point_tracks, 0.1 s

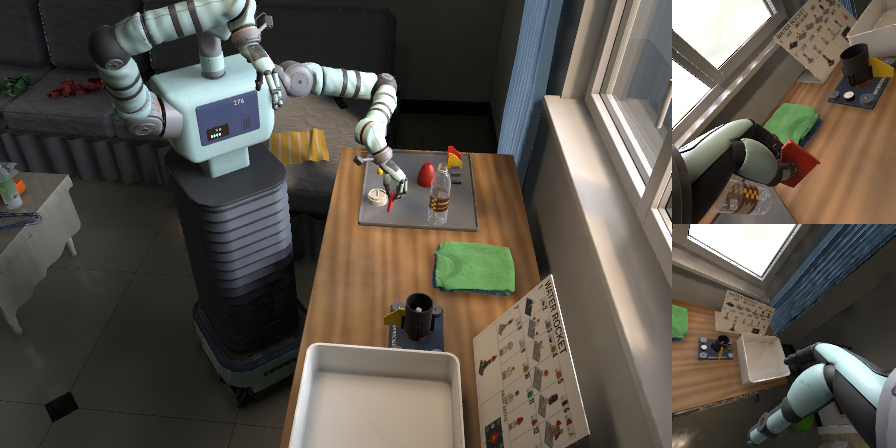R -154 -292 1305, 2 77 64, 53 53 -66, 81, tips 13 -10 103, 18 89 104, 3 90 105. L 168 -80 1712, -6 82 56, -91 -28 31, 0, tips 13 -34 104, 17 -45 105, 3 -46 105. Base. Camera 1242, -2 -77 -63
0: (261.6, 42.8, 1.229)
1: (257.1, 85.8, 1.339)
2: (277.3, 102.9, 1.272)
3: (0.013, -0.010, 0.103)
4: (0.018, 0.089, 0.104)
5: (0.003, 0.090, 0.105)
10: (396.7, 160.1, 1.644)
11: (388.5, 195.0, 1.715)
12: (394.8, 196.8, 1.708)
13: (0.013, -0.034, 0.104)
14: (0.017, -0.045, 0.105)
15: (0.003, -0.046, 0.105)
base: (0.000, 0.000, 0.000)

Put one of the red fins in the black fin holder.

0: (262.6, 42.0, 1.231)
1: (258.0, 85.0, 1.341)
2: (278.3, 102.0, 1.274)
10: (397.0, 159.9, 1.646)
11: (388.8, 194.7, 1.716)
12: (395.1, 196.5, 1.710)
13: (0.014, -0.042, 0.101)
14: (0.017, -0.038, 0.102)
15: (0.003, -0.043, 0.104)
base: (0.038, -0.033, -0.001)
